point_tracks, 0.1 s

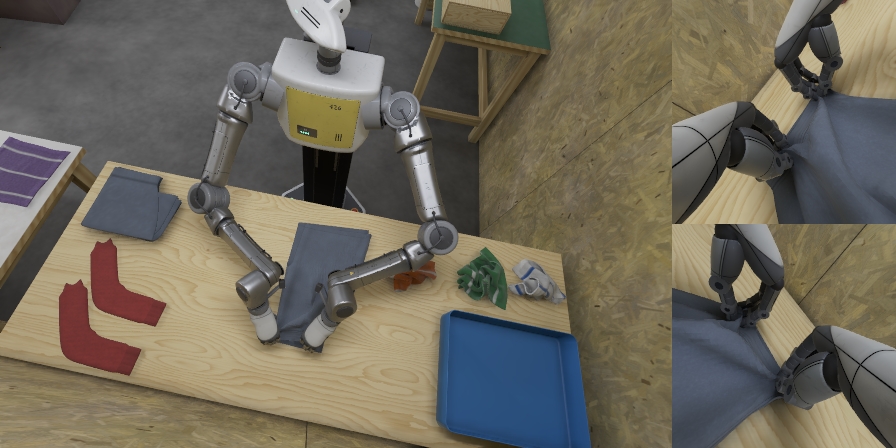R -210 360 1059, -8 43 90, 33 86 -38, 0, tips 19 54 130, 20 67 136, 6 57 137, -11 53 131. L -79 375 1062, -7 42 90, 65 -67 36, 0, tips 19 -53 132, 23 -70 135, 6 -65 135, -11 -63 131. Base. Camera 1150, 8 -42 -90
0: (268.9, 324.9, 0.951)
1: (272.0, 326.8, 1.063)
2: (273.5, 332.6, 1.056)
3: (0.019, 0.054, 0.130)
4: (0.020, 0.067, 0.136)
5: (0.006, 0.057, 0.137)
6: (-0.011, 0.053, 0.131)
10: (311.9, 329.9, 0.954)
11: (313.6, 331.5, 1.066)
12: (309.6, 336.2, 1.058)
13: (0.019, -0.053, 0.132)
14: (0.023, -0.070, 0.135)
15: (0.006, -0.065, 0.135)
16: (-0.011, -0.063, 0.131)
base: (0.000, 0.000, 0.000)

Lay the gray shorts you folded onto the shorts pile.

0: (268.8, 325.0, 0.952)
1: (271.9, 326.8, 1.064)
2: (273.4, 332.7, 1.056)
3: (0.022, 0.084, 0.111)
4: (0.022, 0.039, 0.123)
5: (0.005, 0.039, 0.127)
10: (311.5, 331.2, 0.951)
11: (315.5, 329.9, 1.068)
12: (306.7, 340.9, 1.051)
13: (0.013, -0.022, 0.134)
14: (0.024, -0.084, 0.135)
15: (0.007, -0.085, 0.135)
16: (-0.011, -0.085, 0.132)
